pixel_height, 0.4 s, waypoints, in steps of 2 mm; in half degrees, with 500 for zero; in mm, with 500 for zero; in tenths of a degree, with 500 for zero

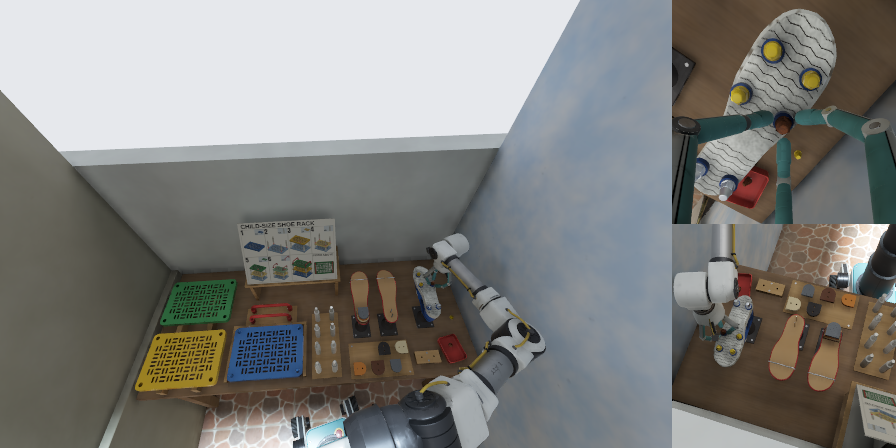R 450 1080 577, 0 100 0, 99 0 17, 26, tips 0 -19 199, 17 10 200, -17 10 200. Base. Camera 2034, 0 75 66, 100 1 0

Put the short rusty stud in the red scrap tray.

R432282475500570499488t500506500i494496500m505497500 B500500500
